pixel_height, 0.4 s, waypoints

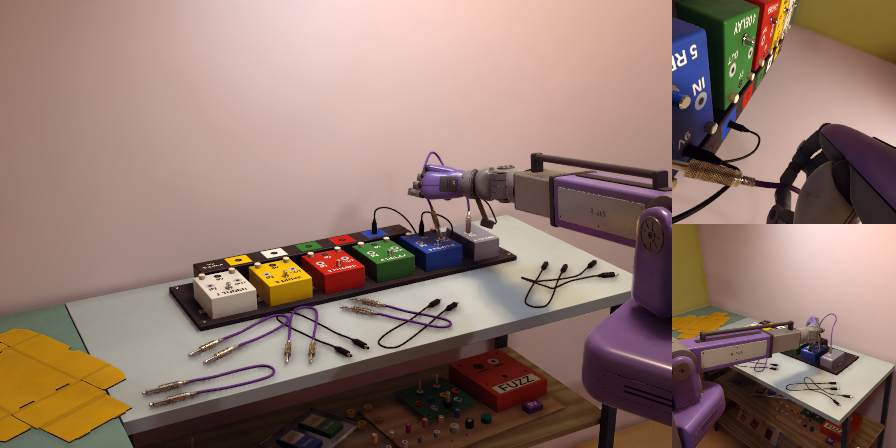R 182 633 1964, -32 31 90, -95 -16 -28, 0, tips 18 38 104, 20 52 103, 7 33 70, -8 29 64, -17 31 56. Base. Camera 797, -1 34 94, 100 2 0

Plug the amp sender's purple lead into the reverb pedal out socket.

R427192162500500500501t502516488i504483486m500500500r500500499l500500501 B500500500
